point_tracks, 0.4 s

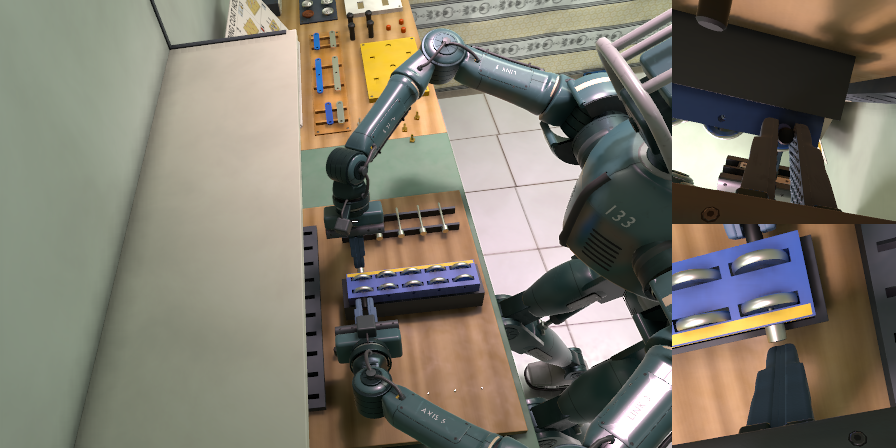R 46 74 1079, 12 85 51, -99 12 5, 0. L 54 155 1015, -2 -51 86, -99 12 5, 11. Base. Camera 969, -11 -63 -77
0: (351.6, 207.8, 1.018)
1: (363.0, 259.3, 1.078)
2: (353.1, 260.4, 1.079)
10: (368.5, 350.6, 0.911)
11: (355.7, 306.1, 1.015)
12: (371.9, 304.2, 1.014)
base: (0.000, 0.000, 0.000)

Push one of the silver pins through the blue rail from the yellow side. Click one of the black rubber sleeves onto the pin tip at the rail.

0: (351.7, 207.7, 1.018)
1: (363.2, 259.3, 1.078)
2: (353.2, 260.5, 1.079)
10: (368.6, 352.1, 0.910)
11: (353.0, 307.7, 1.014)
12: (375.0, 305.2, 1.012)
